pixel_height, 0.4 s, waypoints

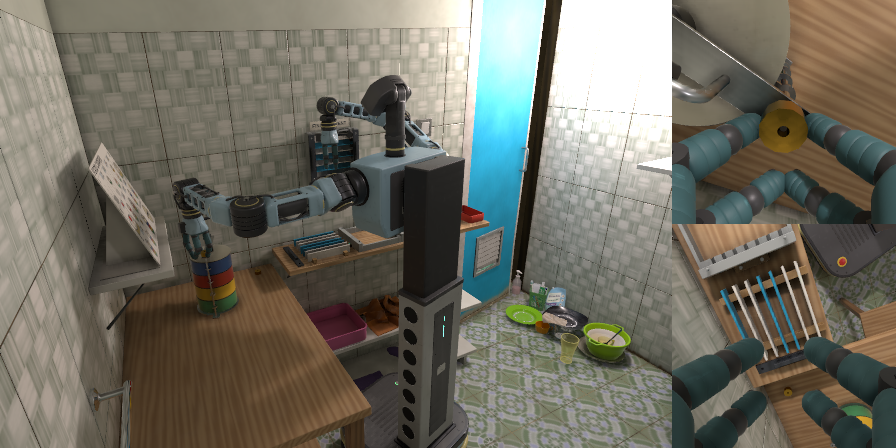R -38 367 1574, 0 100 0, 8 -1 -100, 22, tips 19 -19 131, 19 19 131, -19 19 131, -19 -19 131. L -476 562 1208, 0 100 0, 72 0 -69, 21, tips 19 18 131, 19 -19 131, -19 -6 127, -19 7 127. Base. Camera 817, -2 37 93, 100 5 0

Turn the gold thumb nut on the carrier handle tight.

R330163450500500500501t500499500i500500500m500499500r500500500 L198252256500522501486t500491497i500511497m500499500r500503501
